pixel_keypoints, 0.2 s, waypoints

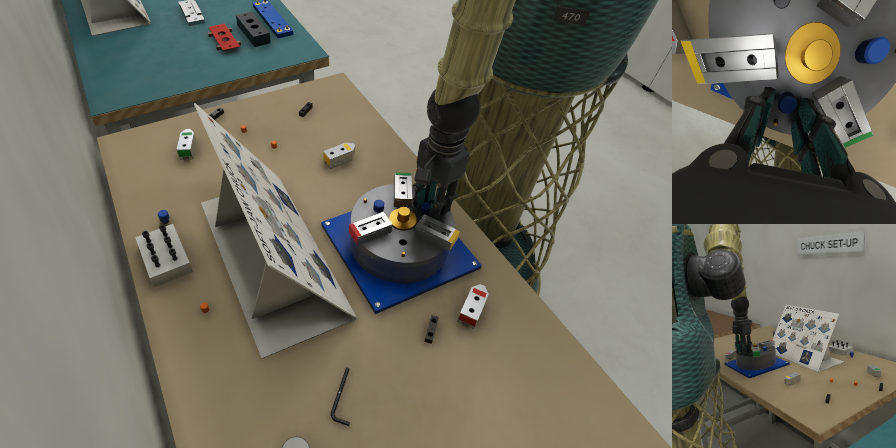R 198 -46 995, 0 65 76, -58 -62 53, 34. Base. Camera 832, 1 -65 -76

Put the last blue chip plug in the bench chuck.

R607387485 B500500500
